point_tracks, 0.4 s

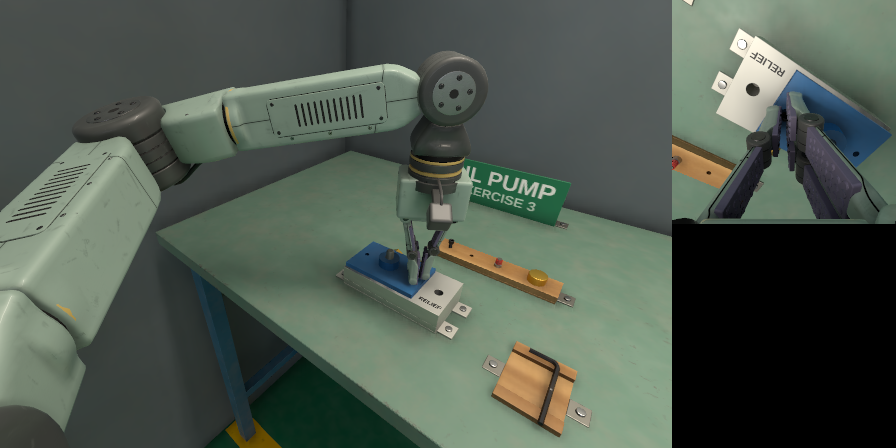R 122 63 486, 1 85 52, -99 -6 12, 4. Camera 373, -1 -85 -52
0: (430.0, 191.8, 0.424)
1: (426.8, 266.4, 0.485)
2: (410.0, 265.1, 0.488)

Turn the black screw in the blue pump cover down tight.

0: (430.1, 192.9, 0.423)
1: (423.2, 270.4, 0.479)
2: (413.4, 263.0, 0.493)
